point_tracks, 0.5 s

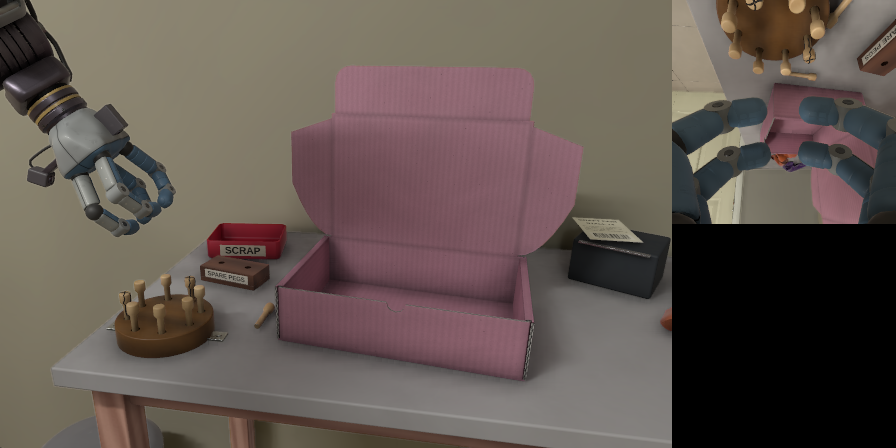R -225 -6 643, 60 77 22, 6 -32 95, 20, tips 18 -18 131, 18 18 130, -18 18 130, -18 -18 130. Camera 1130, 1 -95 -31
0: (84.3, 139.8, 0.617)
1: (146.2, 223.7, 0.624)
2: (158.9, 213.6, 0.662)
3: (0.018, -0.018, 0.131)
4: (0.018, 0.018, 0.130)
5: (-0.018, 0.018, 0.130)
6: (-0.018, -0.018, 0.130)

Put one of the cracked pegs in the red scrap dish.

0: (102.1, 143.0, 0.626)
1: (162.5, 225.8, 0.634)
2: (174.1, 215.5, 0.673)
3: (0.018, -0.019, 0.131)
